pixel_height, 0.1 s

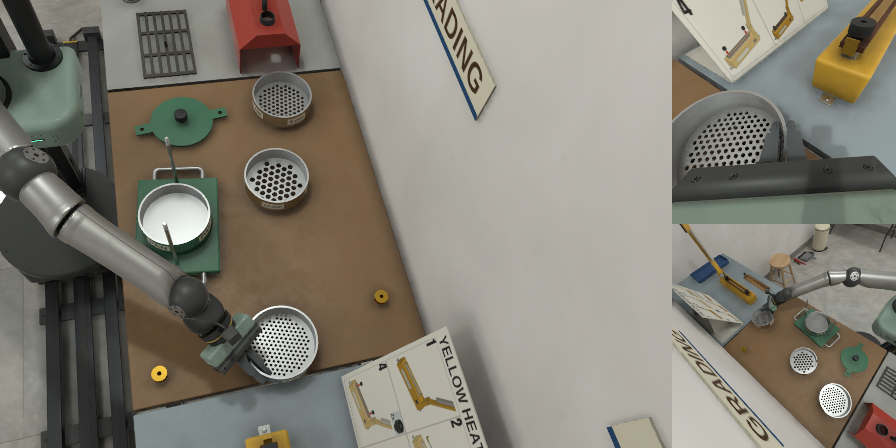R -2 1115 234, 65 59 -48, -59 0 -81, 7. Base. Camera 1149, 12 88 46, 99 -13 0

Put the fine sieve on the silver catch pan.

R261372043500500500493
